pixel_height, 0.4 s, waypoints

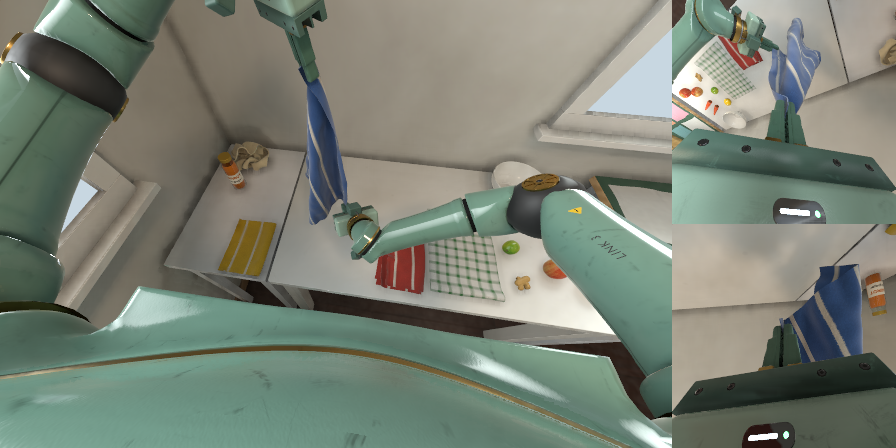R 30 560 382, -23 53 81, -96 1 -28, 2. L -45 196 410, 22 97 10, -60 5 80, 2. Base. Head 8 60. Camera 746, 0 87 50, 100 0 0

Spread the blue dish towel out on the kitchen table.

R326205226472505506498 L300073519510478500498 B500500500
